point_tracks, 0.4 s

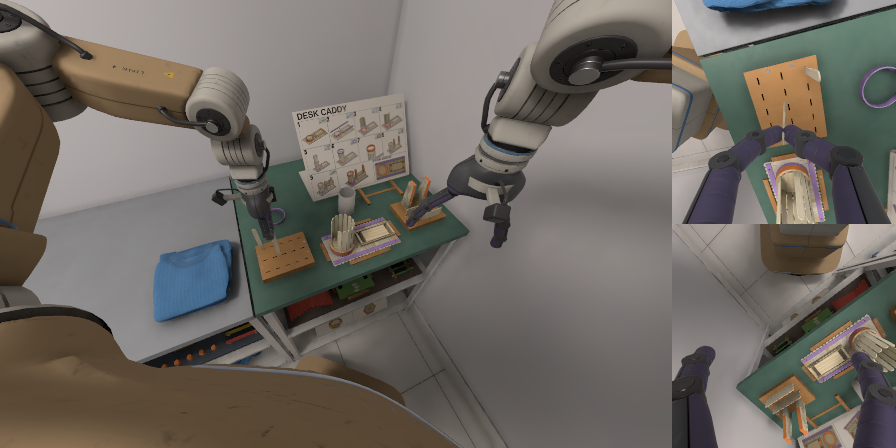R 212 12 406, 0 64 77, -95 -24 21, 126, tips 0 -74 146, 0 74 147. L -164 18 560, 0 64 77, -20 -75 63, 0, tips 0 6 146, 0 -7 146. Base. Head 19 50. Camera 587, 0 -64 -77
0: (485.7, 176.5, 0.314)
1: (495.9, 240.1, 0.391)
2: (410.7, 219.8, 0.421)
3: (0.000, -0.074, 0.146)
4: (0.000, 0.074, 0.147)
10: (256.4, 194.6, 0.468)
11: (269.3, 227.0, 0.566)
12: (269.5, 233.1, 0.554)
13: (0.000, 0.006, 0.146)
14: (0.000, -0.007, 0.146)
base: (0.000, 0.000, 0.000)
head: (0.326, 0.872)

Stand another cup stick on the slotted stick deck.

0: (486.0, 176.6, 0.315)
1: (496.1, 240.0, 0.391)
2: (411.0, 219.8, 0.422)
10: (304.8, 189.0, 0.479)
11: (311.3, 222.0, 0.577)
12: (307.6, 227.5, 0.565)
13: (0.000, -0.004, 0.141)
14: (0.000, 0.008, 0.139)
head: (0.328, 0.873)
